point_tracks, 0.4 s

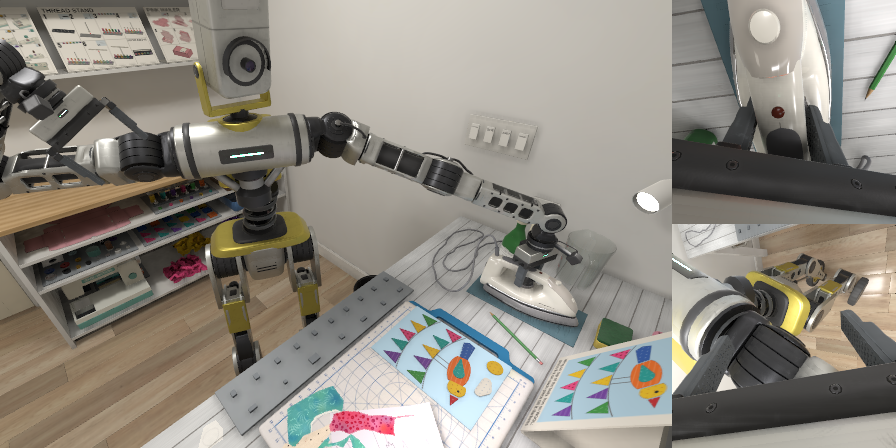R -427 -134 635, 51 56 65, -53 80 -27, 110. L 547 160 928, 2 84 54, -93 22 -31, 44. Base. Camera 1489, -2 -84 -54
0: (52.7, 106.7, 0.557)
1: (141.5, 131.3, 0.652)
2: (94.4, 180.4, 0.617)
10: (538.1, 245.1, 0.862)
11: (516.4, 281.6, 0.918)
12: (533.1, 275.4, 0.937)
base: (0.000, 0.000, 0.000)

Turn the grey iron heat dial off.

0: (52.7, 106.9, 0.557)
1: (141.5, 131.4, 0.653)
2: (94.4, 180.5, 0.617)
10: (538.1, 245.3, 0.862)
11: (515.0, 282.5, 0.915)
12: (534.3, 275.1, 0.939)
